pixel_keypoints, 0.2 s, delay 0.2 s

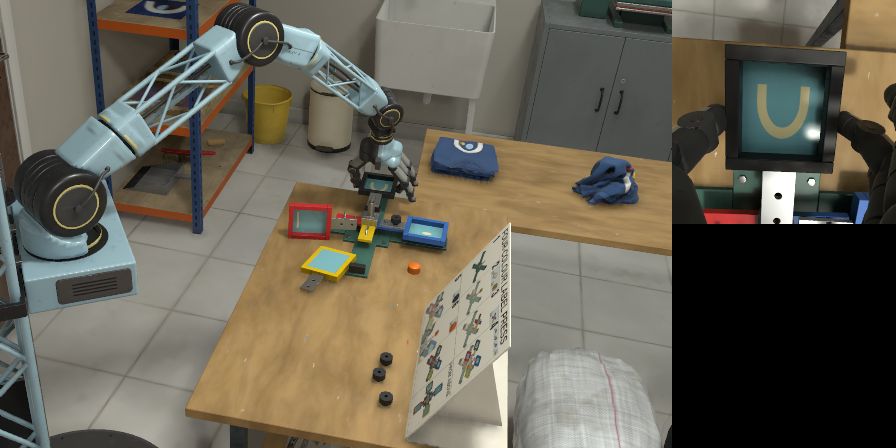R 120 -111 2201, 0 65 76, 98 13 -12, 93, tips 0 -61 176, 30 95 176, 0 55 178, -30 96 176. Base. Camera 1117, 7 -85 -52

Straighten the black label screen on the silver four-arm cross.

R544397501524439500559446501t500537495i500500500m500447486r500499501 B500500500
